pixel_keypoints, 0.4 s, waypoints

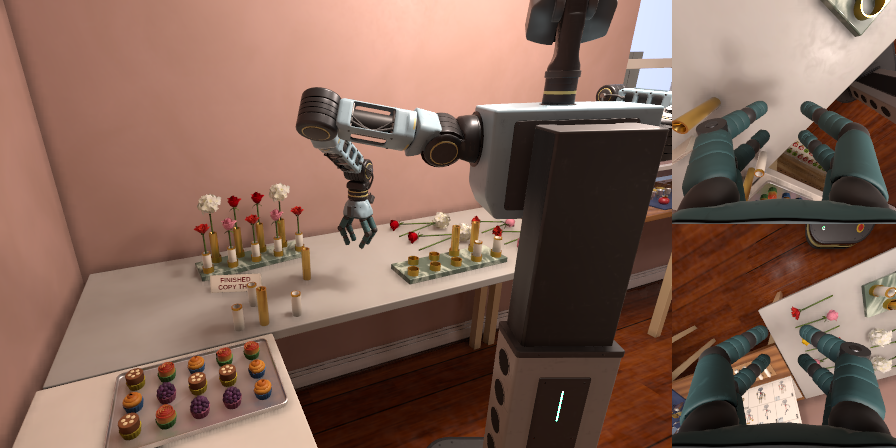R 874 -198 1324, 3 94 35, -100 2 4, 32, tips 19 -24 131, 19 24 131, -19 24 131, -19 -24 131. L 66 50 1219, 1 94 35, 83 19 -53, 33, tips 19 25 131, 19 -25 131, -19 -25 131, -19 25 131. Base. Camera 1442, -3 -94 -35

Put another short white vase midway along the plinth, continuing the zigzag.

R767356500t500501500i500500500m500500500r500500500 L476497425483559429471553427t500501500i500499500m500500500r500500500 B500500500
